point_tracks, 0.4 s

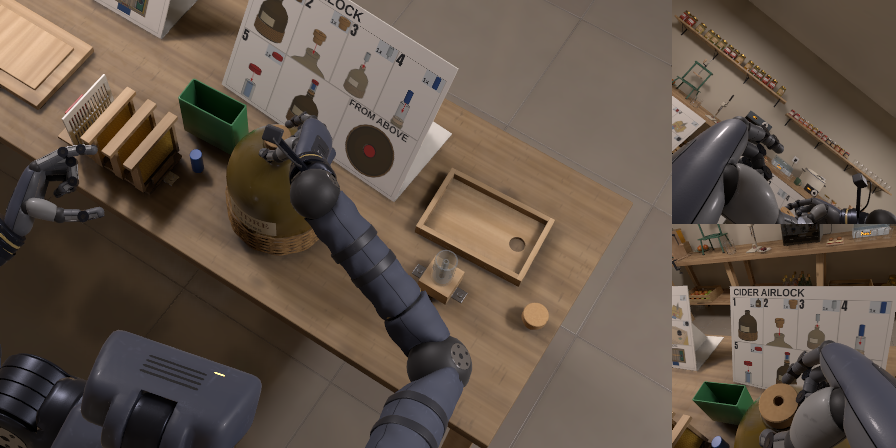R -93 -139 1683, -59 -5 80, 58 -72 38, 34, tips 15 13 124, 15 81 125, 6 43 74, -10 41 64, -22 39 58. L -356 -62 1506, 99 -11 4, 12 99 -2, 51, tips 15 -1 124, 15 -92 126, 6 -43 75, -10 -40 67, -21 -39 60. Camera 1709, 3 -45 -89
0: (320.8, 136.4, 1.586)
1: (267.7, 148.8, 1.672)
2: (287.9, 126.0, 1.693)
3: (0.015, 0.013, 0.124)
4: (0.015, 0.081, 0.125)
5: (0.006, 0.043, 0.074)
6: (-0.010, 0.041, 0.064)
7: (-0.022, 0.039, 0.058)
10: (7.8, 189.7, 1.502)
11: (93.3, 204.7, 1.506)
12: (87.9, 156.0, 1.507)
13: (0.015, -0.001, 0.124)
14: (0.015, -0.092, 0.126)
15: (0.006, -0.043, 0.075)
16: (-0.010, -0.040, 0.067)
17: (-0.021, -0.039, 0.060)

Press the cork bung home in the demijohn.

0: (313.2, 138.3, 1.559)
1: (259.6, 150.9, 1.646)
2: (280.2, 127.6, 1.666)
6: (-0.010, 0.040, 0.065)
7: (-0.021, 0.039, 0.060)
10: (7.9, 189.8, 1.502)
11: (93.4, 204.7, 1.505)
12: (88.0, 156.2, 1.507)
14: (0.015, -0.092, 0.125)
